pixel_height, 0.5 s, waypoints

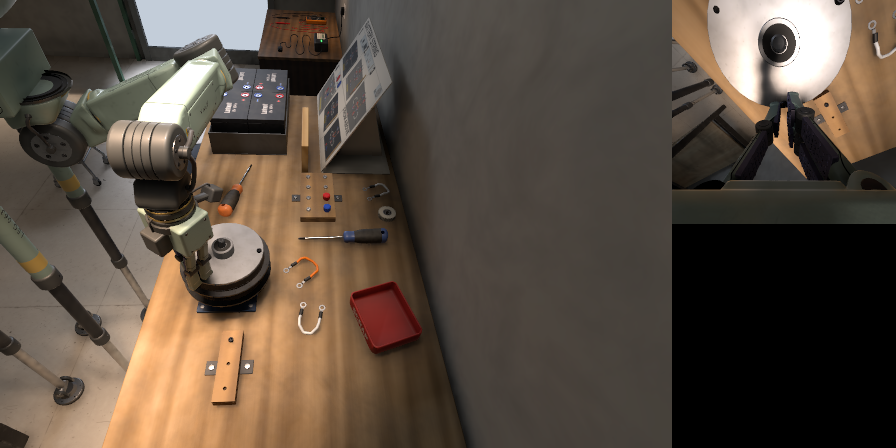R -202 516 357, 0 100 0, 86 0 -51, 8. Camera 636, 5 73 68, 100 -7 0

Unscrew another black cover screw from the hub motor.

R193268120500635500506
